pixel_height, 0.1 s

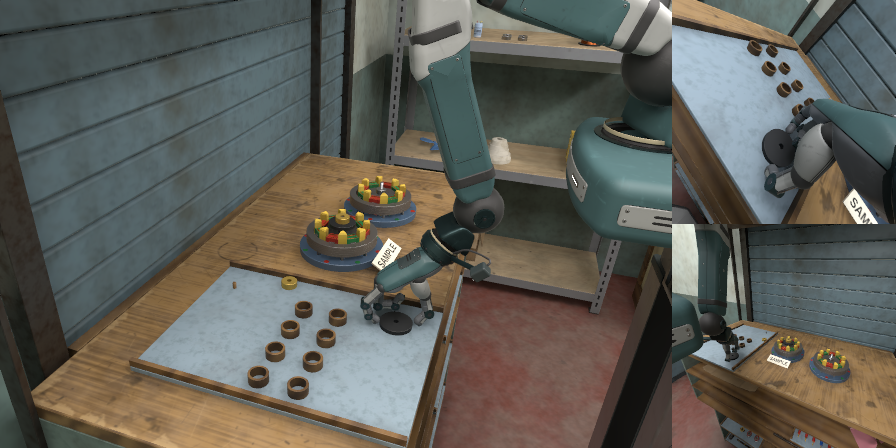R 117 557 726, 1 100 0, -100 1 -1, 37, tips 15 10 115, 15 82 114, 6 43 74. Base. Camera 571, 1 46 89, 100 -3 0

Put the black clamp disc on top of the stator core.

R395323011500500500495t500504494i500495495m500500500 B500500500
